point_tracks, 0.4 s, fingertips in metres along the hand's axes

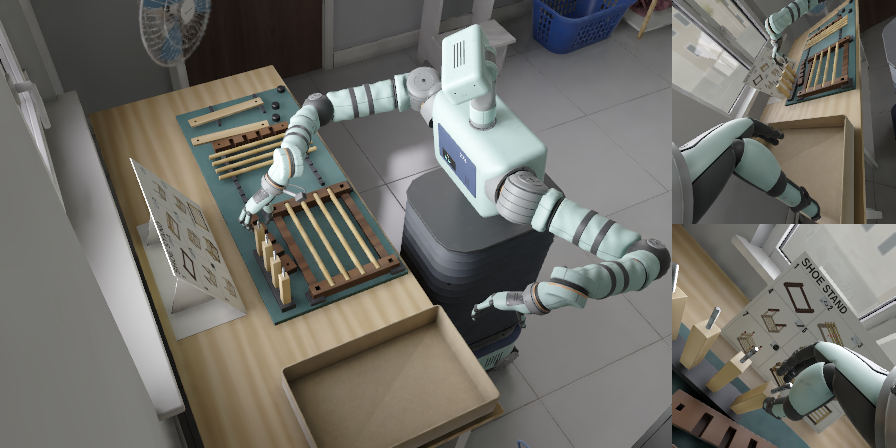R -202 0 1729, -2 64 77, -90 32 -29, 32, tips 13 18 104, 18 61 105, 3 62 105. L 353 205 1415, -2 64 77, 96 21 -16, 81, tips 13 10 103, 18 -89 104, 3 -90 105. Base. Camera 1489, 1 -64 -76
0: (254.6, 192.2, 1.636)
1: (267.3, 219.9, 1.736)
2: (248.9, 226.2, 1.721)
3 thumb: (0.013, 0.018, 0.104)
4 index: (0.018, 0.061, 0.105)
5 middle: (0.003, 0.062, 0.105)
10: (511.2, 286.3, 1.323)
11: (522.3, 323.5, 1.407)
12: (475.4, 312.5, 1.422)
13 thumb: (0.013, 0.010, 0.103)
14 index: (0.018, -0.089, 0.104)
15 middle: (0.003, -0.090, 0.105)
base: (0.000, 0.000, 0.000)

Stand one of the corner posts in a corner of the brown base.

0: (254.9, 194.4, 1.643)
1: (268.3, 221.6, 1.743)
2: (248.7, 228.4, 1.727)
3 thumb: (0.013, 0.015, 0.104)
4 index: (0.018, 0.063, 0.105)
5 middle: (0.003, 0.063, 0.105)
10: (511.1, 286.2, 1.323)
11: (522.2, 323.5, 1.407)
12: (475.3, 312.5, 1.422)
